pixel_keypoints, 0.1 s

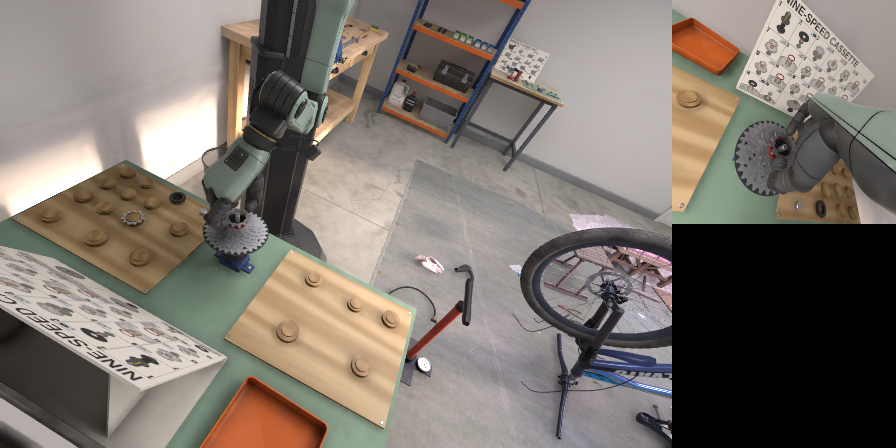R -209 -13 652, -24 63 74, -60 50 -62, 26, tips 22 25 129, 22 88 131, 8 53 83, -13 50 73. Base. Camera 637, 26 -68 -68

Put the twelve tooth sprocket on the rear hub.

R399427506408483502392498508t500502499i500496499m500500500r500500500 B500500500
